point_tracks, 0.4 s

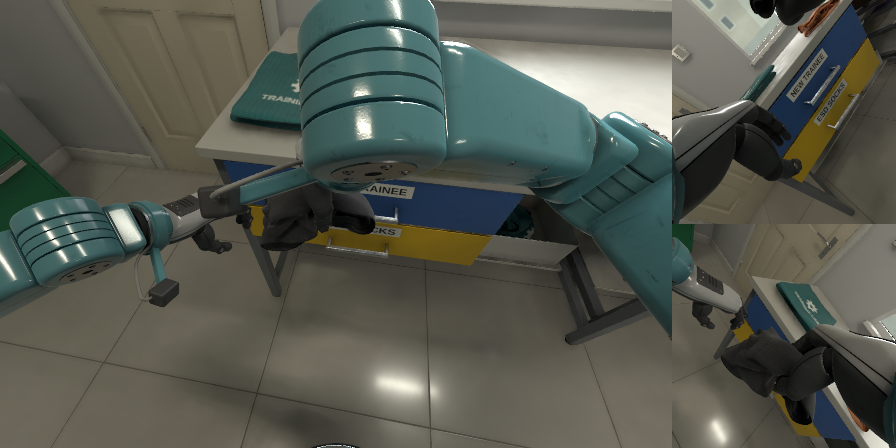R -19 -15 348, 0 62 78, -19 -77 61, 8, tips 16 30 125, 21 53 125, 4 53 126. L -174 17 477, 10 40 91, -50 81 -30, 34, tips 15 -23 124, 21 -71 125, 4 -73 125. Base. Head 0 52. Camera 1146, 0 -62 -79
0: (314.5, 125.0, 0.254)
1: (322.0, 219.6, 0.339)
2: (318.5, 203.2, 0.356)
3: (0.016, 0.030, 0.125)
4: (0.021, 0.053, 0.125)
5: (0.004, 0.053, 0.126)
10: (194.2, 199.0, 0.368)
11: (223.9, 245.7, 0.469)
12: (242.9, 220.0, 0.485)
13: (0.015, -0.023, 0.124)
14: (0.021, -0.071, 0.125)
15: (0.004, -0.073, 0.125)
base: (0.000, 0.000, 0.000)
head: (0.002, 0.907)

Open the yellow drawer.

0: (314.6, 125.1, 0.254)
1: (321.5, 217.3, 0.342)
2: (318.9, 205.4, 0.354)
3: (0.017, 0.051, 0.118)
4: (0.020, 0.041, 0.120)
5: (0.004, 0.046, 0.123)
10: (268.9, 237.3, 0.428)
11: (287.2, 258.4, 0.541)
12: (297.4, 233.4, 0.547)
14: (0.021, -0.070, 0.125)
15: (0.004, -0.072, 0.125)
